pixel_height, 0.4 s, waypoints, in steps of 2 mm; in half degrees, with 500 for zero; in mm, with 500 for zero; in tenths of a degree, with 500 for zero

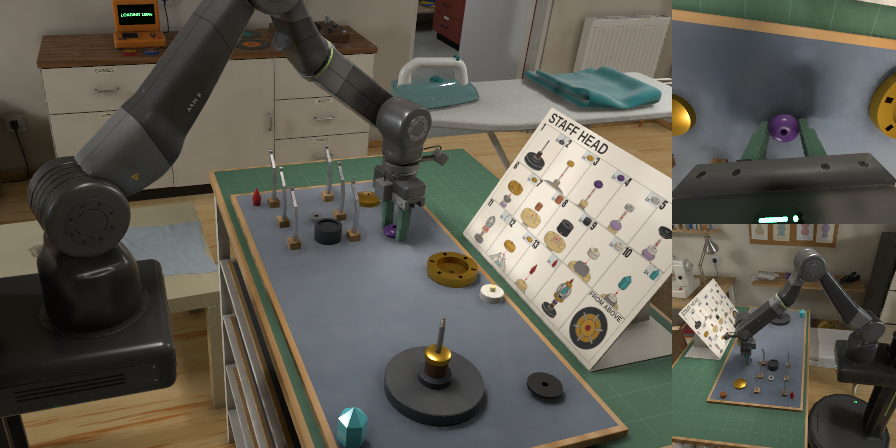R 143 648 1116, 0 100 0, 49 0 -87, 40. Base. Camera 1539, 2 50 87, 100 -4 0

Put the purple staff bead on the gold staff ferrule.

R397222460500500500461 B500500500
